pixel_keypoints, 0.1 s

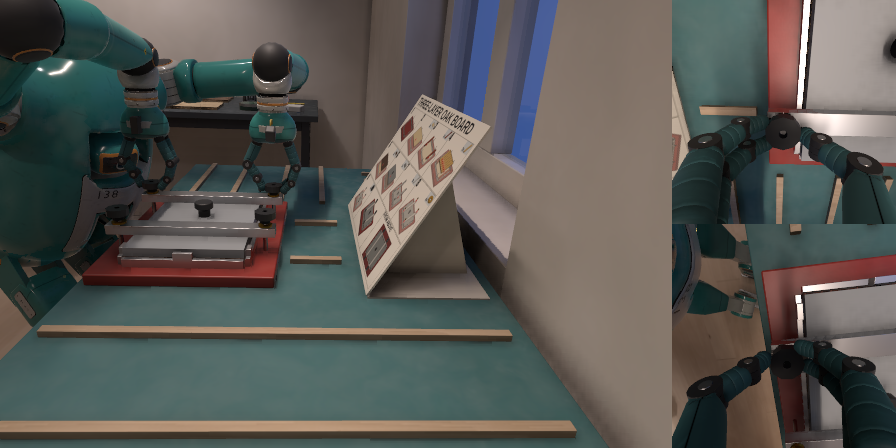R -373 -88 923, -4 93 37, 100 4 0, 25, tips 0 -21 145, 12 18 146, -12 25 147. L -128 -81 935, -4 93 36, -100 -3 -3, 26, tips 0 23 145, 12 -23 147, -12 -18 146. Base. Camera 1178, 4 -93 -36

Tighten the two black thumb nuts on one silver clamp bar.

R307342495302432495327433494t500497500i500503500m500502500 L435348494424437494449438494t500502500i500497500m500497500 B500500500
